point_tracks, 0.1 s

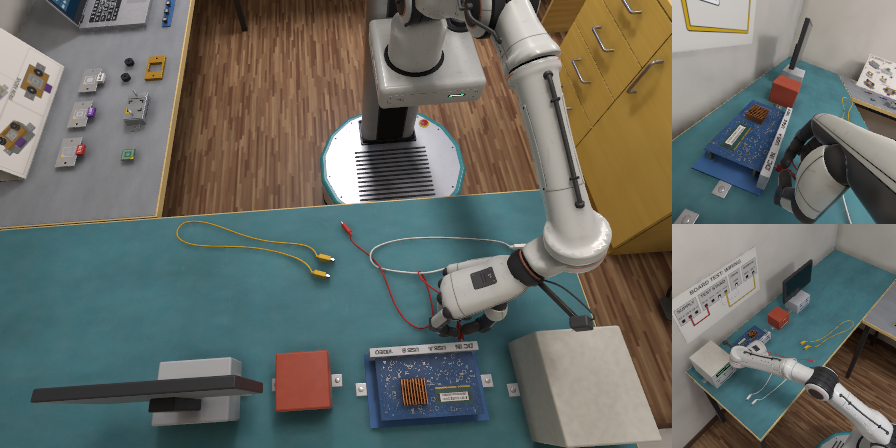R 248 219 770, 5 68 73, -100 3 4, 0, tips 21 54 154, 26 79 157, 9 64 89, -15 61 80, -31 59 73. Base. Camera 841, -4 -43 -90
0: (470.9, 300.1, 0.682)
1: (463.1, 331.7, 0.770)
2: (453.1, 331.9, 0.770)
3: (0.021, 0.054, 0.154)
4: (0.026, 0.079, 0.157)
5: (0.009, 0.064, 0.089)
6: (-0.015, 0.061, 0.080)
7: (-0.031, 0.059, 0.073)
base: (0.000, 0.000, 0.000)

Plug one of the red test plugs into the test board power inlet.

0: (472.0, 303.7, 0.679)
1: (464.2, 335.1, 0.767)
2: (454.0, 335.3, 0.768)
3: (0.030, 0.071, 0.145)
4: (0.030, 0.061, 0.146)
6: (-0.015, 0.061, 0.079)
7: (-0.031, 0.060, 0.072)
